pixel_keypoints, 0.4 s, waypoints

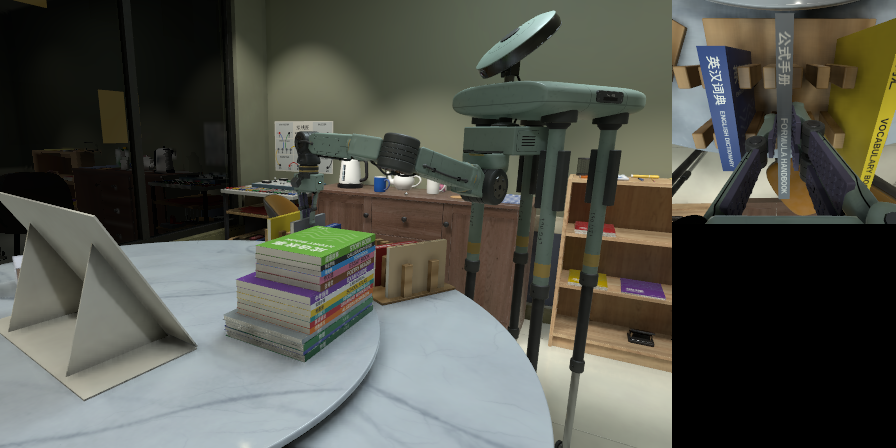R -89 -17 1391, -1 98 21, -86 -12 50, 13. Base. Camera 379, 1 -98 -21

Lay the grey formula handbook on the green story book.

R474394477475451481470450477 B500500500
